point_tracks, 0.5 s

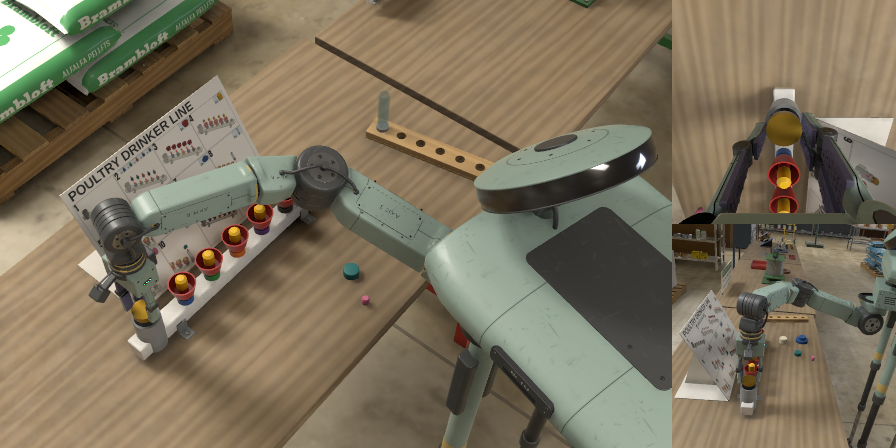R -359 152 1631, 0 61 79, -77 -50 38, 43. Base. Camera 1528, 0 -61 -79
0: (129.7, 268.0, 1.536)
1: (153.3, 314.0, 1.619)
2: (129.8, 295.7, 1.643)
base: (0.000, 0.000, 0.000)

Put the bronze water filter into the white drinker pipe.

0: (131.7, 273.3, 1.550)
1: (153.6, 317.5, 1.635)
2: (133.1, 301.4, 1.656)
